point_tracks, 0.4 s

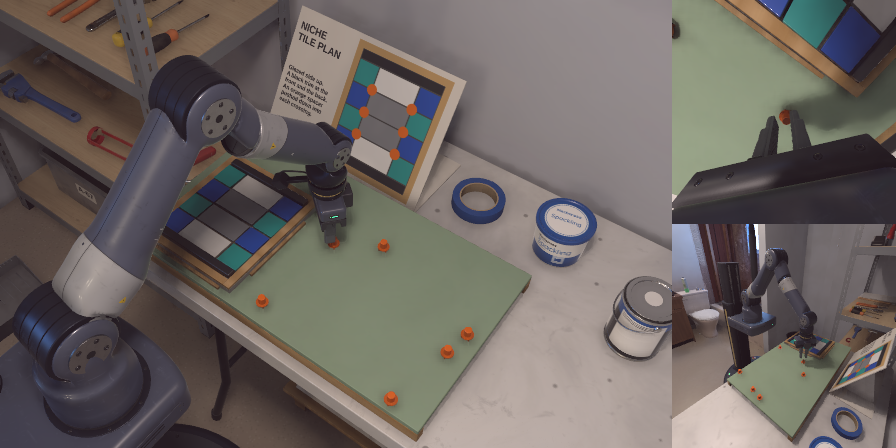R -15 15 1422, 1 65 76, -22 -74 63, 20. Base. Camera 1917, 0 -65 -76
0: (326.2, 188.0, 1.331)
1: (329.3, 238.3, 1.410)
2: (325.0, 222.9, 1.435)
base: (0.000, 0.000, 0.000)

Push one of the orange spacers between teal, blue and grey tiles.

0: (332.4, 194.1, 1.348)
1: (335.1, 243.5, 1.427)
2: (330.8, 228.2, 1.452)
